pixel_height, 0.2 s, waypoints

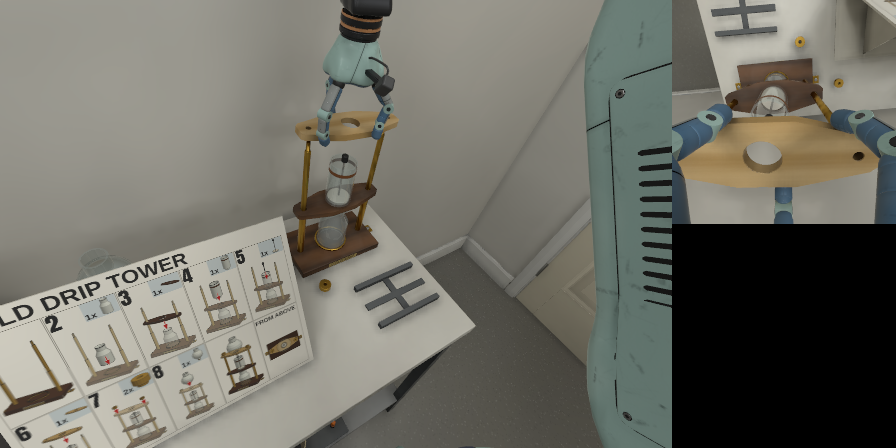R 53 306 529, 0 100 0, -100 0 8, 93, tips 0 -59 147, 45 29 147, -45 26 148. Base. Camera 657, 9 72 68, 99 -13 0

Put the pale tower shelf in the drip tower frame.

R343131340501497497485t500502500i494502500m510494499 B500500500
